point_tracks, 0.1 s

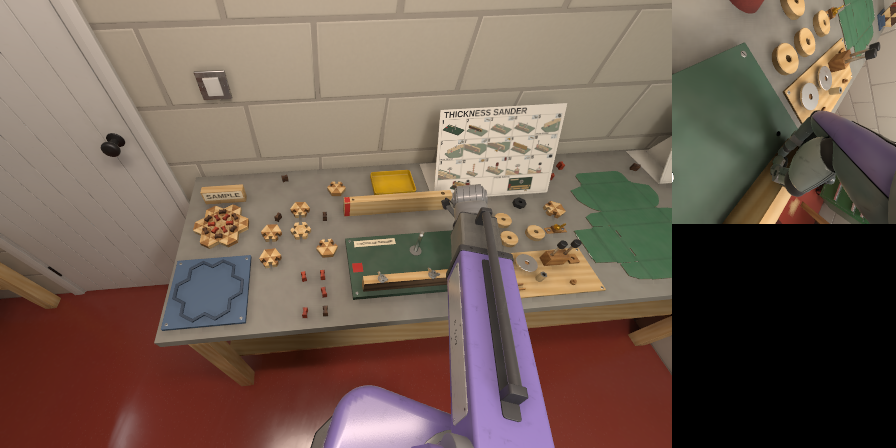R 350 126 885, -36 84 40, 91 22 35, 0, tips 15 34 122, 16 62 122, 6 33 78, -8 28 71, -16 30 62. Base. Camera 829, 0 -60 -80
0: (481.0, 232.1, 0.837)
1: (455.2, 266.5, 0.881)
2: (460.6, 267.8, 0.888)
3: (0.015, 0.034, 0.122)
4: (0.016, 0.062, 0.122)
5: (0.006, 0.033, 0.078)
6: (-0.008, 0.028, 0.071)
7: (-0.016, 0.030, 0.062)
base: (0.000, 0.000, 0.000)

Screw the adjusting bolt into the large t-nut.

0: (466.0, 231.7, 0.826)
1: (453.4, 267.9, 0.884)
2: (460.2, 267.8, 0.885)
3: (0.015, 0.041, 0.120)
4: (0.016, 0.060, 0.122)
5: (0.007, 0.032, 0.074)
6: (-0.008, 0.027, 0.067)
7: (-0.016, 0.030, 0.059)
